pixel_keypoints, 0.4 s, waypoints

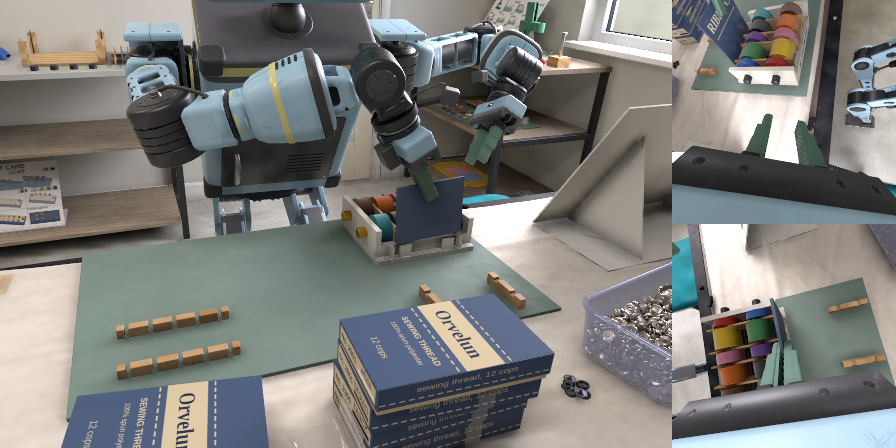R 147 -52 867, 43 73 53, 34 42 -84, 3. L 284 -135 1091, -45 88 -14, -32 -1 95, 32. Base. Camera 454, 2 -90 -44

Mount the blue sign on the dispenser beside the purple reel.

R561364507585452504591458509 L663323500 B500500500
